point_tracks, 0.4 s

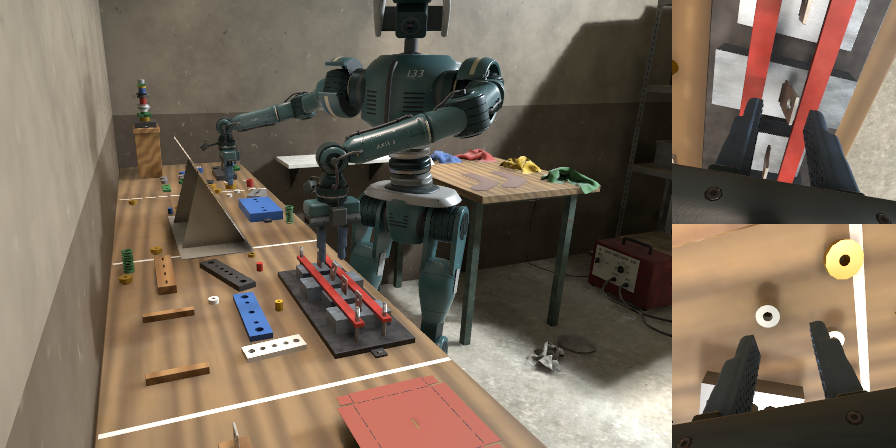R -411 -168 1966, 0 94 33, -35 -31 88, 40. L -9 66 1099, 0 96 30, 93 -10 35, 33. Base. Camera 1344, 1 -95 -30
0: (226.2, 148.3, 1.927)
1: (229.6, 181.1, 1.940)
2: (227.0, 177.5, 1.992)
10: (330.9, 199.4, 1.063)
11: (342.2, 252.0, 1.108)
12: (319.2, 255.0, 1.090)
base: (0.000, 0.000, 0.000)

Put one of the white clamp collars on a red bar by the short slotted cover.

0: (226.2, 152.1, 1.924)
1: (229.4, 184.9, 1.935)
2: (226.7, 181.4, 1.988)
10: (330.7, 203.4, 1.065)
11: (341.8, 255.7, 1.110)
12: (319.0, 258.8, 1.091)
